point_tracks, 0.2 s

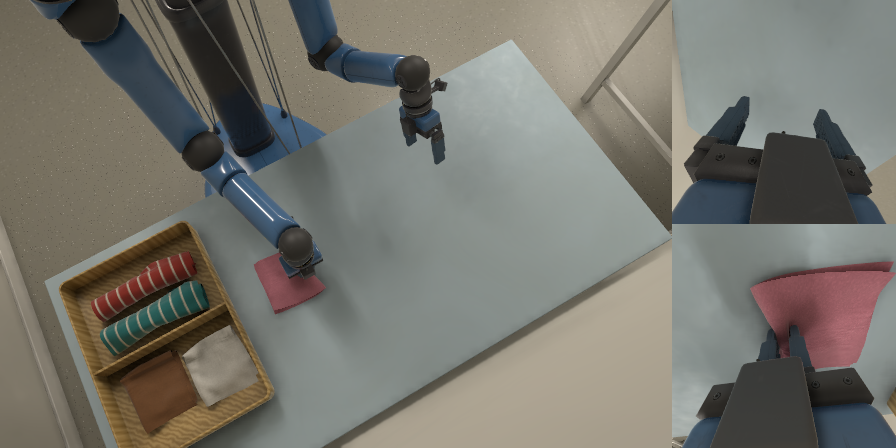R -82 117 1339, 3 32 95, -87 47 -13, 19. L 223 -189 1290, 25 63 73, -56 -52 64, 94. Base. Camera 1318, -4 -31 -95
0: (299.2, 255.9, 1.225)
1: (310.1, 264.4, 1.341)
2: (297.0, 271.5, 1.336)
10: (417.8, 109.6, 1.201)
11: (409.1, 138.1, 1.326)
12: (439.7, 157.6, 1.253)
base: (0.000, 0.000, 0.000)

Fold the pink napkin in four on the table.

0: (298.0, 256.4, 1.227)
1: (308.5, 265.2, 1.343)
2: (296.5, 271.7, 1.338)
10: (417.9, 109.8, 1.202)
11: (409.1, 138.3, 1.326)
12: (439.7, 157.8, 1.253)
